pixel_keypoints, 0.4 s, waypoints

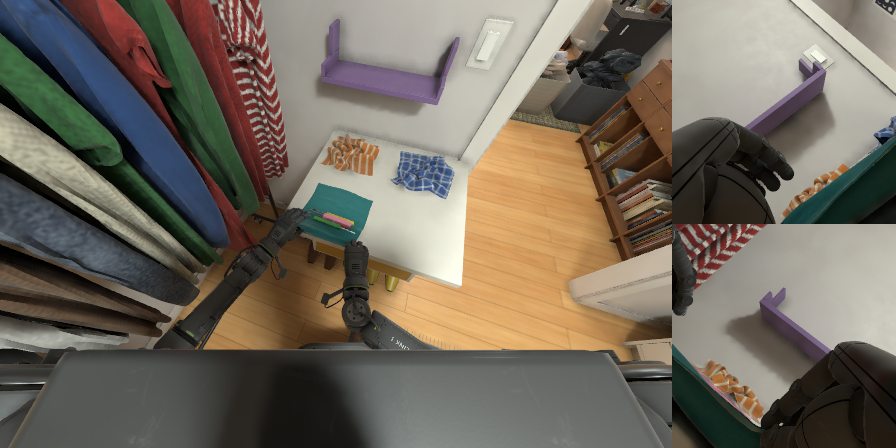R 40 65 660, 1 -33 95, 2 -94 -33, 0, tips 13 33 105, 18 43 106, 4 39 106, -10 39 102, -24 40 92. L -101 -1 700, 48 -24 85, -35 83 43, 43, tips 12 -12 104, 18 -67 105, 3 -67 105, -11 -67 102, -23 -69 92. Base. Head 0 57. Camera 1457, 2 -54 -84

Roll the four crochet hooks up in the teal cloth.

R515562500t502514495i499491497m500497498r500500500l500501500 L437513499461511502468482497t500500500i500500500m500500500r500499500l500500500 B500500500
